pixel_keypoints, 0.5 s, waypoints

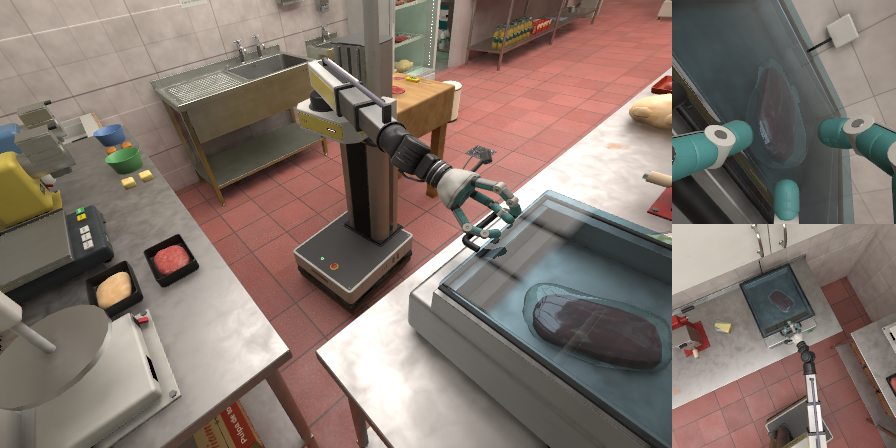R 336 -6 633, 66 62 -42, -62 14 -77, 47, tips 0 -31 144, 29 17 146, -25 17 145. Camera 704, -11 -75 -66

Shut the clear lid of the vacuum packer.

R619445500670494514663502494t500492502i505503501m492503501
